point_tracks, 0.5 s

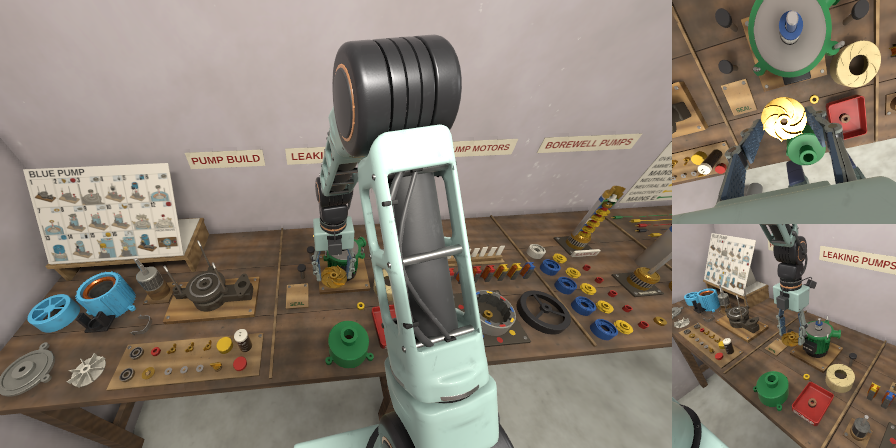R -6 137 775, 0 75 66, 100 -7 7, 73. Base. Camera 779, 0 -75 -66
0: (332.5, 241.7, 0.696)
1: (316.5, 272.8, 0.772)
2: (349.1, 270.2, 0.779)
base: (0.000, 0.000, 0.000)

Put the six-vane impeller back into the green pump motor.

0: (340.1, 202.6, 0.715)
1: (325.4, 236.7, 0.791)
2: (353.9, 234.6, 0.797)
